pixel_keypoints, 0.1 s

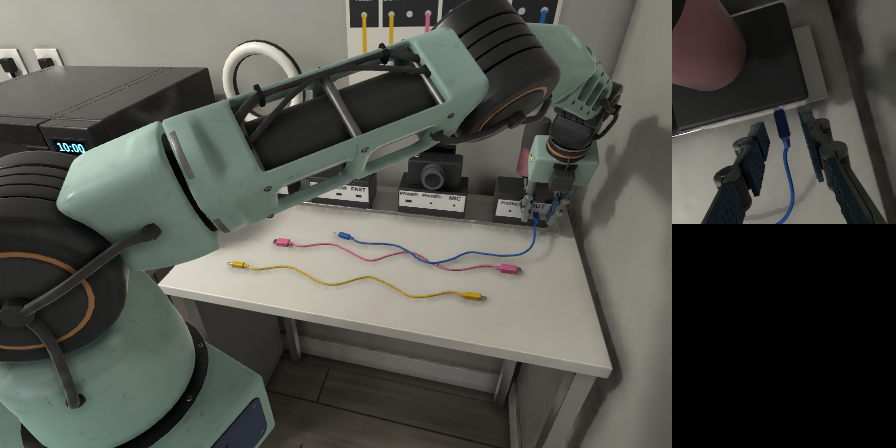R 411 -23 821, 15 57 81, 96 12 -26, 34. Camera 539, -6 -82 -57

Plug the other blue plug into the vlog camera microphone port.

R716416490
